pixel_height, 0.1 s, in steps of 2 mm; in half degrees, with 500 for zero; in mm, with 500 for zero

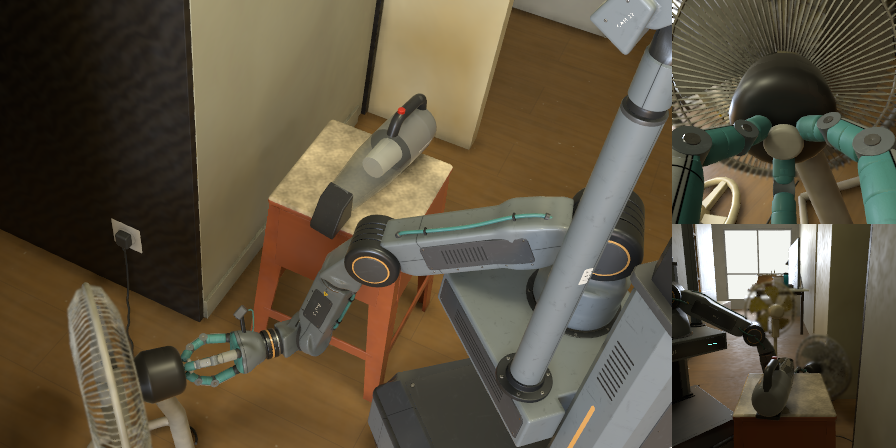R -164 1409 928, -93 0 -38, -22 81 54, 23, tips 0 -19 146, 17 10 145, -17 10 145. Camera 1768, 6 72 69, 100 -9 0

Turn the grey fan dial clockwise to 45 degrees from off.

R190364180500500500485t500513494i484491491m516491491
